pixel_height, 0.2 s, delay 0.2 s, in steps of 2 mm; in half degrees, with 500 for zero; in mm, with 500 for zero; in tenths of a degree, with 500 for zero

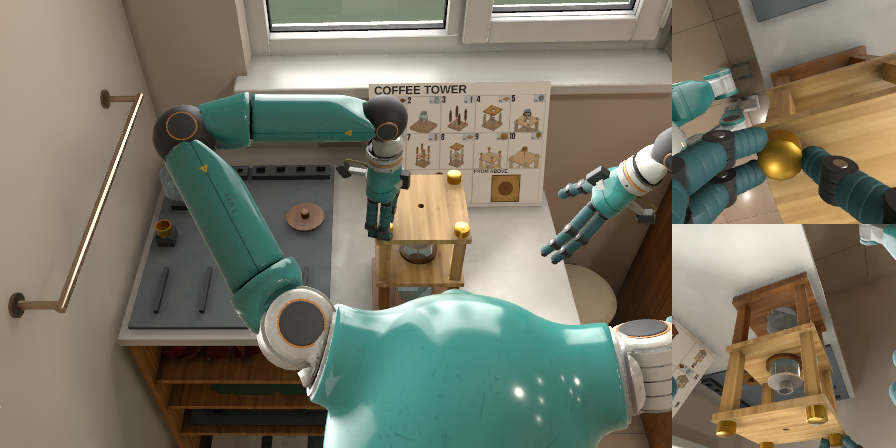R 355 838 764, -51 84 19, -35 0 -94, 126, tips 0 -75 146, 12 74 147, -12 74 147. L 58 864 791, 3 100 -2, 35 1 94, 19, tips 0 18 145, 12 -18 146, -12 -18 147. Base. Camera 1971, -3 74 68, 100 4 0

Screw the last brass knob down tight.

R559221566 L386224554500611500485t500488496i500508497m500510497 B500500500
